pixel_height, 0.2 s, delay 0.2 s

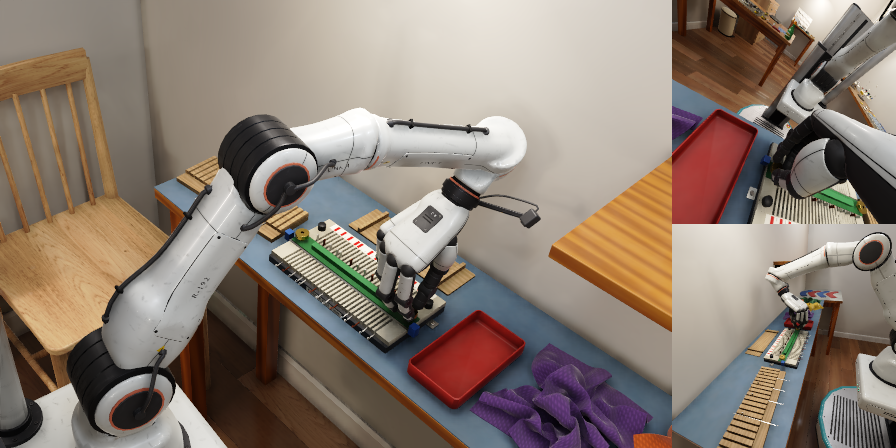R 200 874 895, 0 100 1, -82 0 -57, 7, tips 22 51 177, 34 82 178, 9 78 175, -14 57 94, -30 56 85. Base. Camera 936, 5 62 78, 100 -8 0

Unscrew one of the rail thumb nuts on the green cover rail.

R410304059498400499503t500500500i500499500m500506505r500500500l500500500 B500500500
